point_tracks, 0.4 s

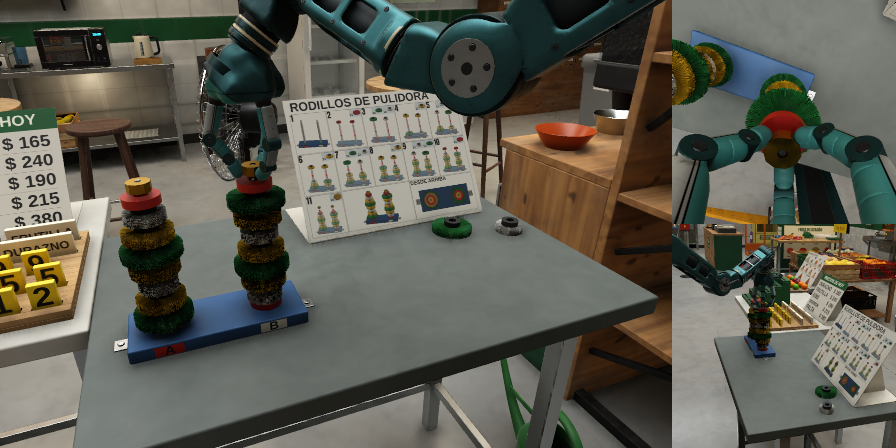R -114 -80 660, 2 91 42, 98 -9 15, 24, tips 0 -21 152, 17 10 152, -18 10 152. Base. Camera 452, -2 -91 -42
0: (244.1, 75.5, 0.610)
1: (236.6, 166.4, 0.657)
2: (268.6, 164.1, 0.664)
3: (0.000, -0.021, 0.152)
4: (0.017, 0.010, 0.152)
5: (-0.018, 0.010, 0.152)
base: (0.000, 0.000, 0.000)

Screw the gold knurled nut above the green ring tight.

0: (242.6, 74.1, 0.608)
1: (241.0, 164.2, 0.659)
2: (262.0, 163.8, 0.659)
3: (0.000, 0.000, 0.141)
4: (-0.006, -0.004, 0.137)
5: (0.007, -0.005, 0.136)
